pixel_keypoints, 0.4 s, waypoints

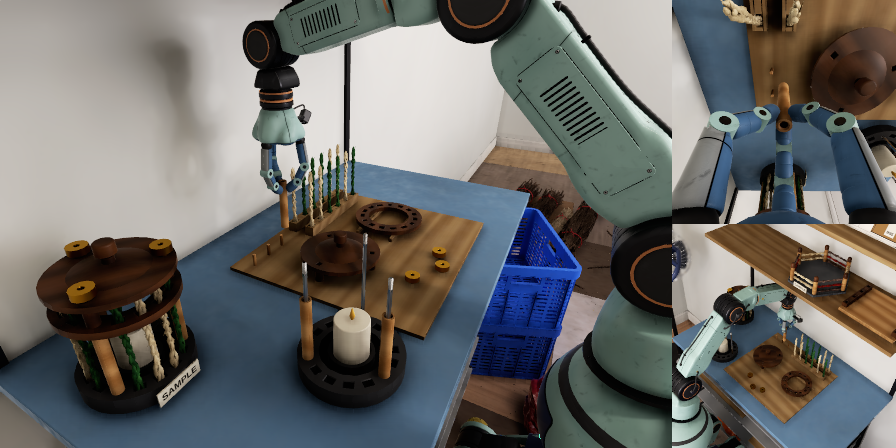R -105 -76 789, 0 89 46, 52 39 -76, 10, tips 0 -13 146, 11 7 146, -11 6 146. Base. Camera 1258, 0 -88 -47

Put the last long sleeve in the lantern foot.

R481327289480437301486443308t500510495i487492492m514493492 B500500500
